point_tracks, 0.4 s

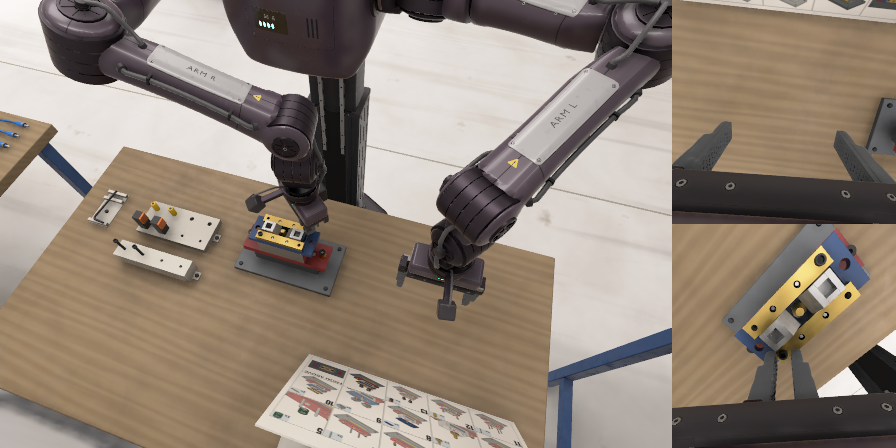R -60 1 815, 2 49 87, -53 -73 43, 15. L 178 119 714, 3 49 87, -95 -25 17, 110. Base. Camera 857, -3 -49 -87
0: (300.6, 191.2, 0.710)
1: (310.3, 229.7, 0.807)
2: (302.1, 217.5, 0.822)
10: (446.8, 261.4, 0.610)
11: (397.5, 278.1, 0.726)
12: (468.0, 298.1, 0.703)
base: (0.000, 0.000, 0.000)

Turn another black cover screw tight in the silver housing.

0: (298.8, 189.3, 0.712)
1: (312.8, 223.0, 0.814)
2: (296.5, 220.9, 0.818)
10: (446.9, 261.2, 0.610)
11: (397.6, 277.9, 0.725)
12: (468.1, 297.9, 0.703)
